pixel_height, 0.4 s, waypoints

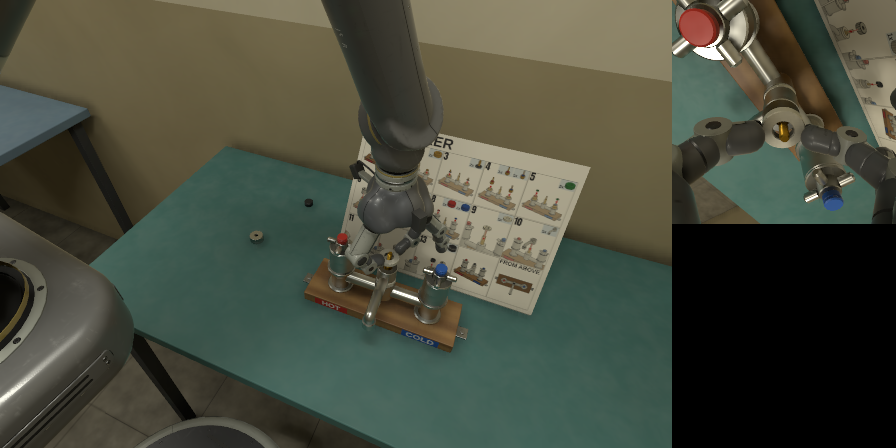R 101 511 439, 7 100 2, 84 -7 53, 27, tips 0 -27 158, 30 95 176, 0 23 160, -30 95 176. Camera 661, 1 70 71, 100 -1 0

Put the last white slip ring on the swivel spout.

R388262131500500500485t500506498i500501499m500490495r500500500
